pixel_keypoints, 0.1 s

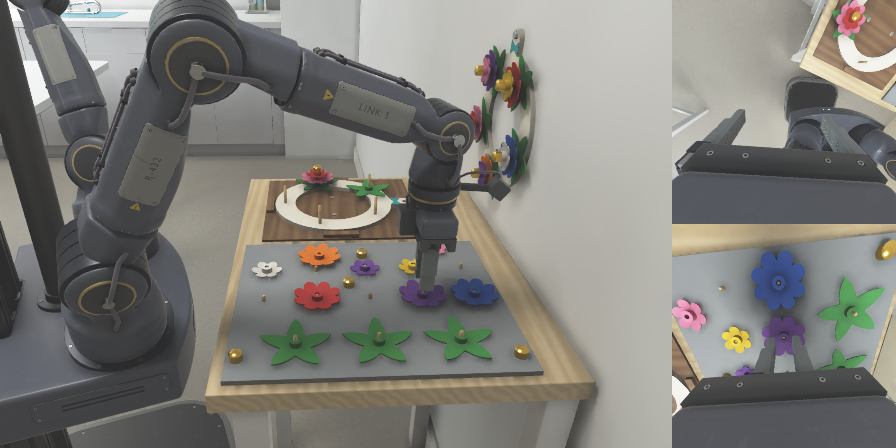R 130 77 777, -1 89 47, 6 46 -88, 23. L -265 -335 1107, -1 89 46, 37 44 -82, 110. Base. Camera 473, 1 -89 -47

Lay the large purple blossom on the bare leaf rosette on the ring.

R593482509583577508588602508 L368169500379270500369253500
